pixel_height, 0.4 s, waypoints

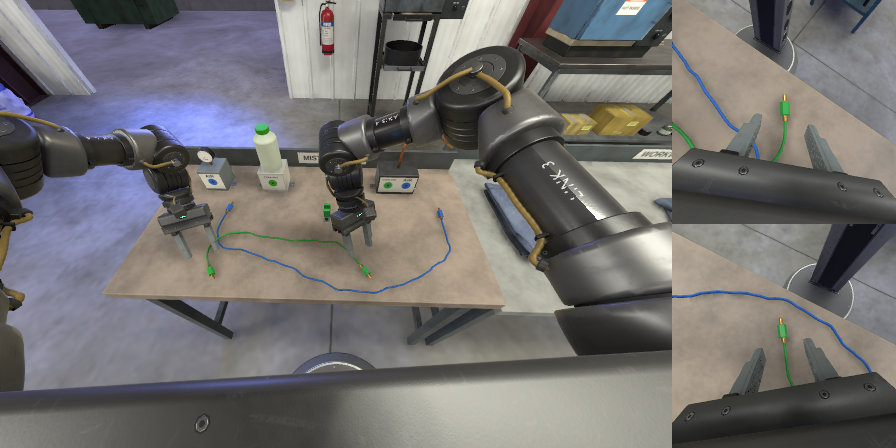R 65 521 317, 21 89 -41, -78 -10 -61, 54. L -374 542 321, 20 84 -51, -93 0 -36, 60. Camera 606, 0 80 61, 100 0 0

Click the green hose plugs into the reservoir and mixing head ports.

R358250066499510486500 L201249064
